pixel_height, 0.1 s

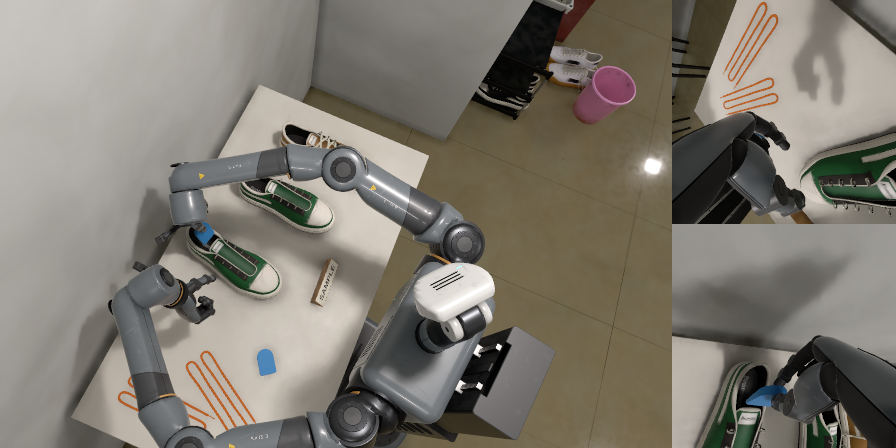R -207 1276 448, 30 94 -18, -49 31 82, 0, tips 17 35 124, 24 57 125, 6 45 63, -14 43 56. L -170 1281 272, 56 64 52, 6 -66 75, 37, tips 17 -10 124, 27 -83 125, 6 -44 75, -13 -40 66. Base. Camera 1452, 10 93 34, 99 -11 0

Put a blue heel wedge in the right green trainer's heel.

R200225165502499501500t503512496i499488495m500500500r500500500 L209292171500500500501t500500500i500500500m500500500r500500500 B500500500
